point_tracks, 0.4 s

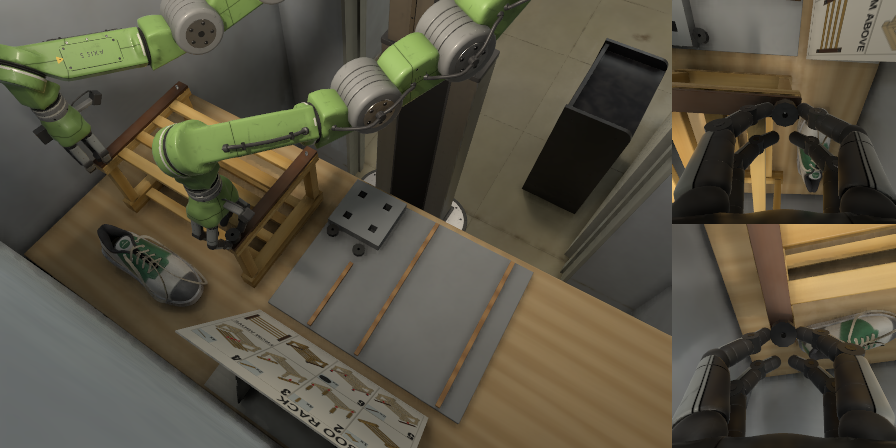R -526 -141 1037, 5 49 87, 75 56 -35, 25, tips 18 -21 147, 18 20 147, -18 12 145, -18 -12 144. L -213 14 935, 4 50 87, -52 75 -41, 24, tips 19 21 147, 18 -19 147, -18 -13 145, -18 14 145. Base. Camera 1024, -4 -49 -87
0: (61.1, 120.3, 0.933)
1: (85.4, 152.4, 1.045)
2: (97.3, 163.1, 1.029)
3: (0.018, -0.021, 0.147)
4: (0.018, 0.020, 0.147)
5: (-0.018, 0.012, 0.145)
6: (-0.018, -0.012, 0.144)
10: (209.0, 196.5, 0.830)
11: (218.7, 238.8, 0.926)
12: (232.5, 221.5, 0.943)
13: (0.019, 0.021, 0.147)
14: (0.018, -0.019, 0.147)
15: (-0.018, -0.013, 0.145)
16: (-0.018, 0.014, 0.145)
base: (0.000, 0.000, 0.000)

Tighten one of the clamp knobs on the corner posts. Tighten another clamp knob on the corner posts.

0: (61.0, 114.5, 0.941)
1: (93.1, 147.2, 1.052)
2: (88.6, 157.7, 1.038)
3: (0.019, -0.010, 0.144)
4: (0.018, 0.007, 0.142)
5: (-0.018, 0.007, 0.142)
6: (-0.018, -0.007, 0.142)
10: (216.2, 192.7, 0.834)
11: (225.0, 227.2, 0.938)
12: (239.3, 225.9, 0.938)
13: (0.018, 0.009, 0.143)
14: (0.018, -0.003, 0.141)
15: (-0.018, -0.004, 0.142)
16: (-0.018, 0.005, 0.142)
